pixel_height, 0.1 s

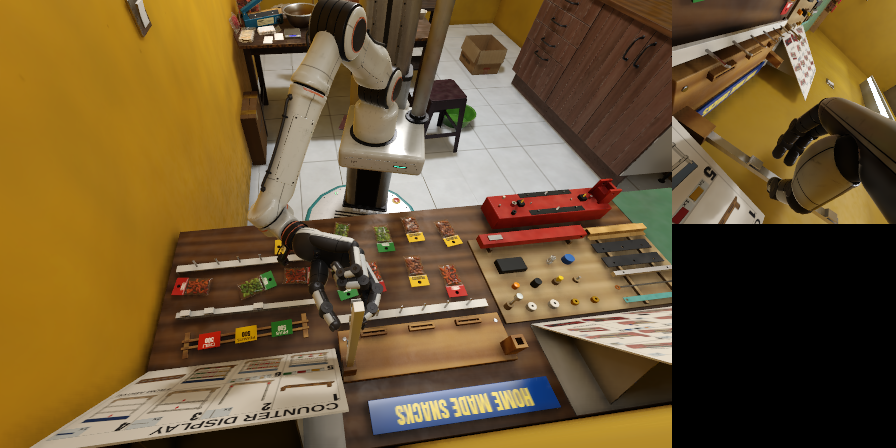R 25 548 201, 15 -3 -99, 99 4 15, 28, tips 21 42 177, 33 91 178, 9 91 177, -14 57 94, -30 56 85. Base. Camera 743, 1 79 61, 100 -1 0

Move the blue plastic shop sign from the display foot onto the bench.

R346311194500500500501t500500500m500500500r500500500l500500500 B500500500
